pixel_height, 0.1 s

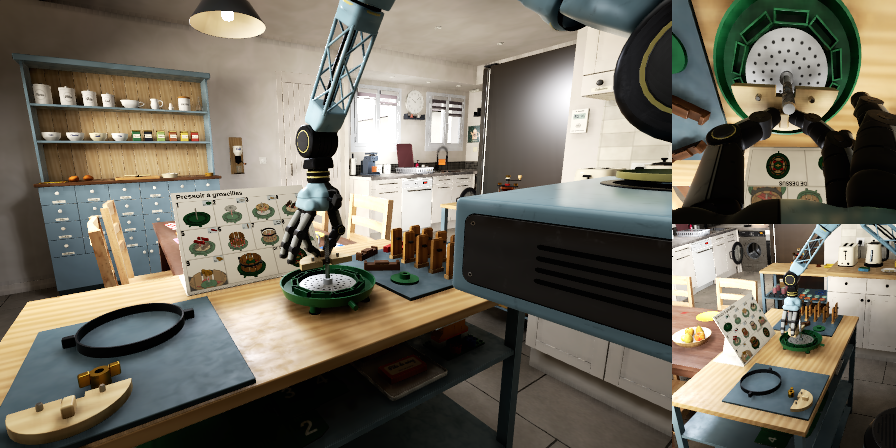R -44 239 875, 1 100 -1, -88 1 -47, 7, tips 0 -16 175, 30 96 176, 0 14 177, -30 95 177. Camera 360, 0 19 98, 100 2 0

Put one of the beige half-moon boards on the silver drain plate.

R320251112500500500493t500529485i500499500m500456472r500500500
